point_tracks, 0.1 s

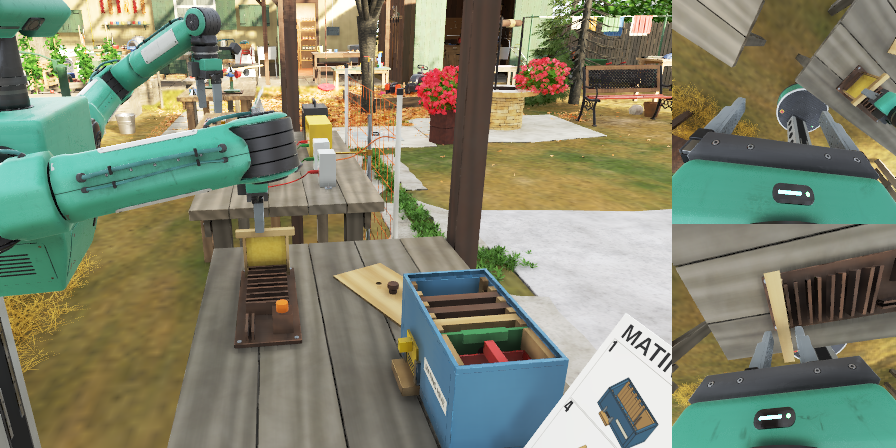R -179 1 1237, 0 94 35, 13 35 -93, 33. L -336 -316 1405, 1 94 35, 54 29 -79, 110. Base. Camera 576, -1 -94 -35
0: (255.8, 173.7, 1.195)
1: (258.8, 219.4, 1.261)
2: (258.6, 227.2, 1.212)
10: (204.9, 57.6, 1.363)
11: (217.8, 107.5, 1.353)
12: (201.0, 102.0, 1.457)
base: (0.000, 0.000, 0.000)

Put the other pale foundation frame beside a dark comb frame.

0: (256.1, 180.7, 1.200)
1: (259.2, 225.7, 1.267)
2: (259.0, 233.8, 1.218)
10: (204.7, 57.6, 1.363)
11: (217.7, 107.5, 1.353)
12: (200.9, 102.0, 1.457)
